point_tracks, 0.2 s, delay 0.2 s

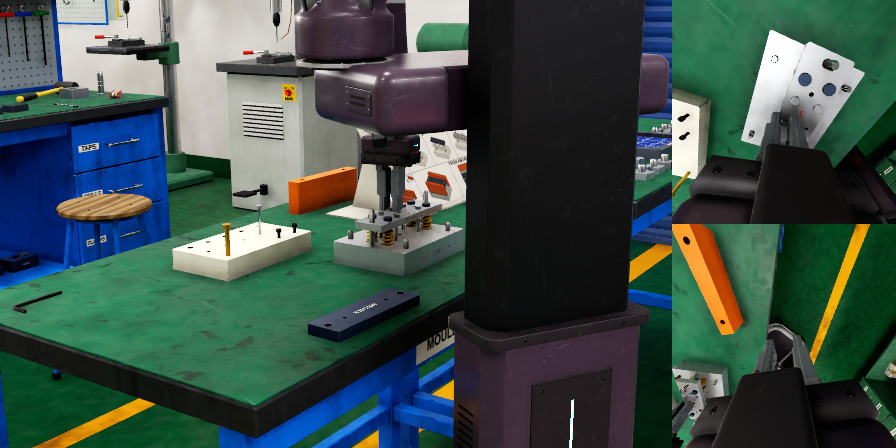R 496 -152 1815, 1 97 25, 96 5 -26, 26. L 99 -37 1732, 3 97 25, 90 9 -43, 14. Base. Camera 487, -2 -97 -25
0: (602.8, 77.9, 1.785)
1: (586.6, 141.7, 1.821)
2: (611.9, 142.5, 1.809)
10: (389.5, 135.9, 1.701)
11: (399.0, 202.9, 1.724)
12: (381.6, 201.4, 1.739)
base: (0.000, 0.000, 0.000)

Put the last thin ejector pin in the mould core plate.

0: (602.9, 77.9, 1.785)
1: (586.7, 141.7, 1.821)
2: (612.0, 142.5, 1.809)
10: (387.2, 124.3, 1.696)
11: (396.6, 191.7, 1.719)
12: (379.3, 190.3, 1.733)
